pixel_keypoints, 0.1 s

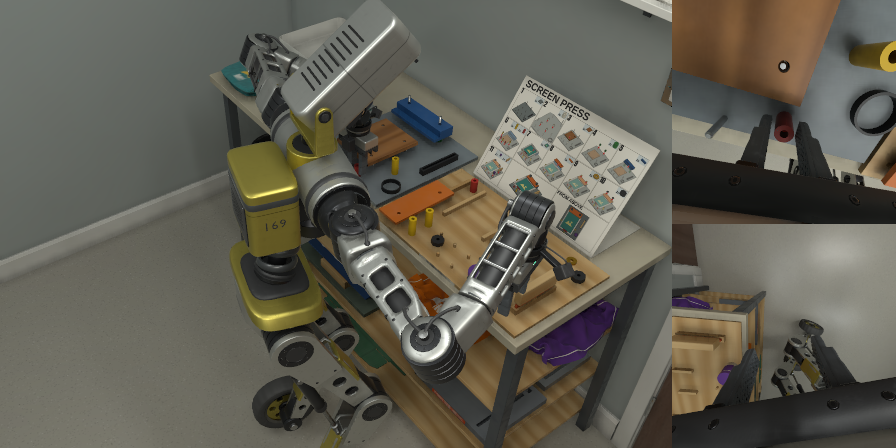R 328 137 1341, 0 75 66, -59 53 -60, 60. L 60 -158 1994, 1 75 67, 63 51 -58, 28. Base. Camera 2051, -1 -75 -66

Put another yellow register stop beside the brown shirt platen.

R685539500 L524347486529409486518395486 B500500500
